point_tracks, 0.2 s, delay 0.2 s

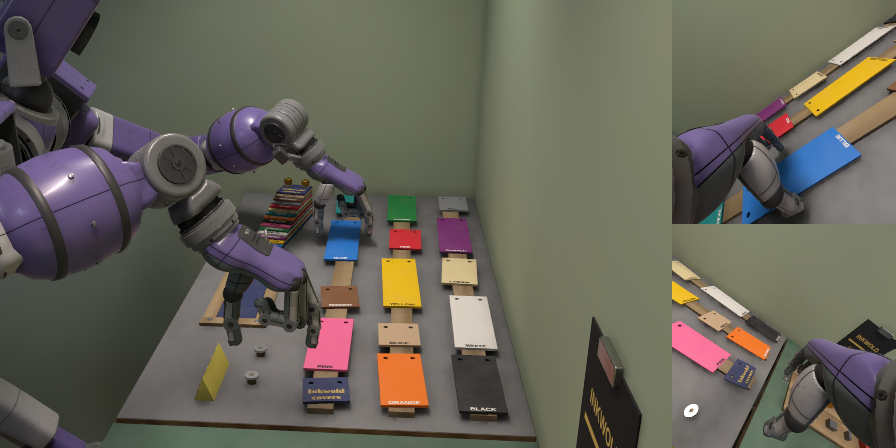R -71 125 904, 0 94 35, 100 2 -7, 48, tips 15 4 125, 15 90 126, 6 44 74, -10 40 66. L 15 10 1474, 2 94 35, -100 0 6, 49, tips 15 -3 125, 15 -90 126, 6 -44 74, -10 -40 66. Base. Camera 558, 0 -94 -35
0: (268.7, 235.4, 0.862)
1: (242.3, 333.6, 0.907)
2: (302.4, 335.6, 0.902)
3: (0.015, 0.004, 0.125)
4: (0.015, 0.090, 0.126)
5: (0.006, 0.044, 0.074)
6: (-0.010, 0.040, 0.066)
10: (342.1, 165.3, 1.432)
11: (324.5, 228.2, 1.476)
12: (361.9, 228.4, 1.471)
13: (0.015, -0.003, 0.125)
14: (0.015, -0.090, 0.126)
15: (0.006, -0.044, 0.074)
16: (-0.010, -0.040, 0.066)
base: (0.000, 0.000, 0.000)

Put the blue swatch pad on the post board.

0: (268.7, 235.3, 0.862)
1: (242.1, 333.5, 0.907)
2: (302.6, 335.5, 0.902)
4: (0.014, 0.091, 0.125)
10: (341.8, 172.8, 1.437)
11: (326.6, 235.3, 1.481)
12: (358.7, 235.6, 1.477)
13: (0.016, -0.010, 0.125)
14: (0.015, -0.082, 0.126)
